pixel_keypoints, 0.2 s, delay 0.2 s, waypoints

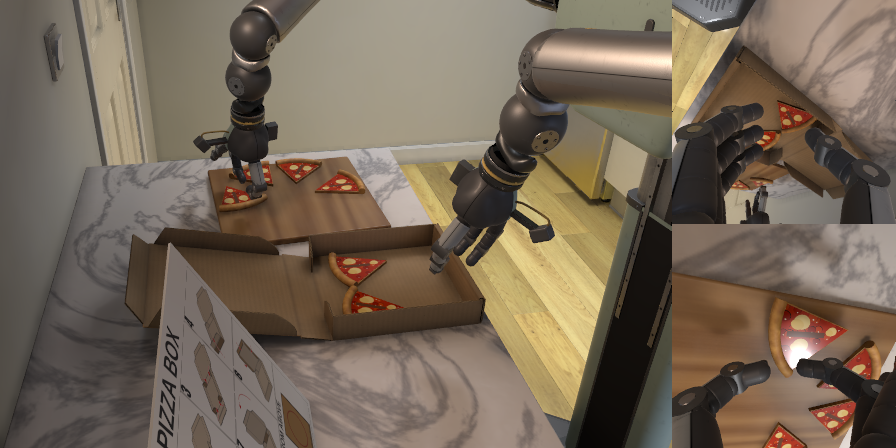R -170 -69 1303, -10 75 65, -49 -61 63, 22, tips 0 -21 129, 23 102 129, 0 19 131, -23 98 133. L 160 42 954, -30 69 66, -65 36 -67, 40, tips 0 30 145, 23 -28 147, 0 -28 146, -23 -28 147. Base. Camera 667, 1 -86 -51

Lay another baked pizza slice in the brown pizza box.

R408399516412487514402465516t500500500i500500500m500499500r500505495 L651452500600558498624531501t500500500i500500500m500499500r500500500 B500500500
